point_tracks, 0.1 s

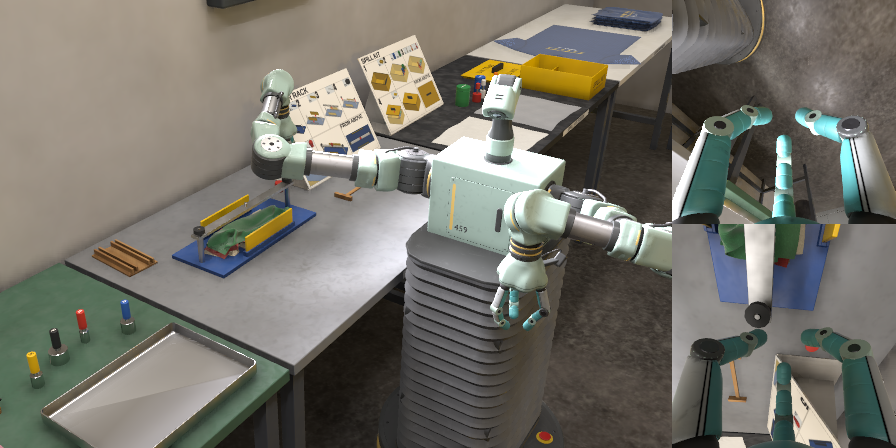R -156 -178 2152, 3 86 51, -54 -42 73, 42, tips 0 -29 146, 25 15 147, -25 14 146. L 353 188 1445, 0 88 47, 83 27 -50, 31, tips 0 23 147, 20 -12 147, -21 -12 146. Base. Camera 1822, 0 -88 -48
0: (278.9, 124.1, 2.091)
1: (286.9, 166.0, 2.129)
2: (276.6, 158.4, 2.175)
3: (0.000, -0.029, 0.146)
4: (0.025, 0.015, 0.147)
5: (-0.025, 0.014, 0.146)
10: (522.3, 266.5, 1.388)
11: (527.5, 322.9, 1.432)
12: (502.8, 314.3, 1.458)
13: (0.000, 0.023, 0.147)
14: (0.020, -0.012, 0.147)
15: (-0.021, -0.012, 0.146)
base: (0.000, 0.000, 0.000)

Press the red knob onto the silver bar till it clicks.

0: (274.7, 123.8, 2.127)
1: (285.3, 163.9, 2.172)
2: (272.0, 157.3, 2.212)
5: (-0.026, 0.015, 0.146)
10: (522.1, 266.4, 1.388)
11: (527.4, 322.9, 1.432)
12: (502.4, 314.2, 1.458)
15: (-0.021, -0.012, 0.147)
